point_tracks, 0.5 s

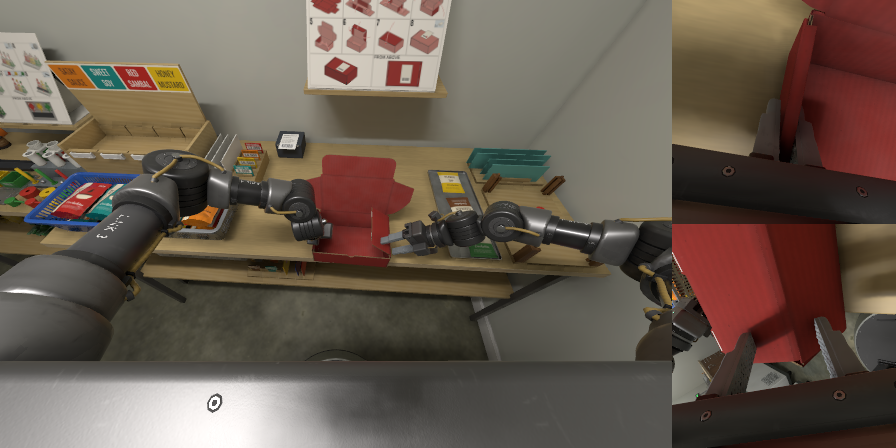R 167 67 687, -75 27 61, 64 53 56, 58. L -61 31 777, 5 13 99, 100 8 -6, 9. Base. Head 0 54. Camera 1534, 0 -59 -81
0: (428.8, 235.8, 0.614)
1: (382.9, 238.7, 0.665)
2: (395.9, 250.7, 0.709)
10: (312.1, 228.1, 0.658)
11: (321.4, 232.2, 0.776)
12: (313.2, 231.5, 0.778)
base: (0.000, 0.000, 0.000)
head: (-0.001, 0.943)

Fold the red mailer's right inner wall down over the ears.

0: (401.5, 233.9, 0.617)
1: (370.5, 243.4, 0.716)
2: (392.4, 247.9, 0.732)
10: (312.1, 228.3, 0.660)
11: (320.3, 232.6, 0.778)
12: (314.6, 232.1, 0.779)
